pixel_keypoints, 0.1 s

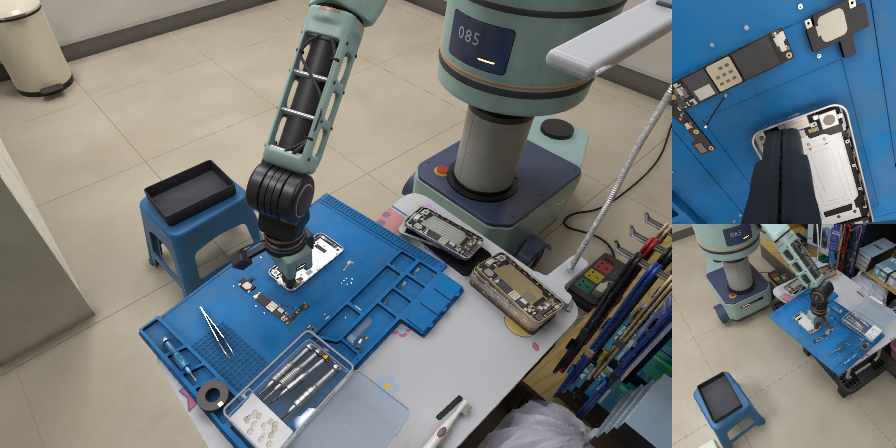R -83 111 822, -2 67 74, -59 -60 53, 0. Camera 1083, -1 -70 -71

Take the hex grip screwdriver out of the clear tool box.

R448526499456597499450585499
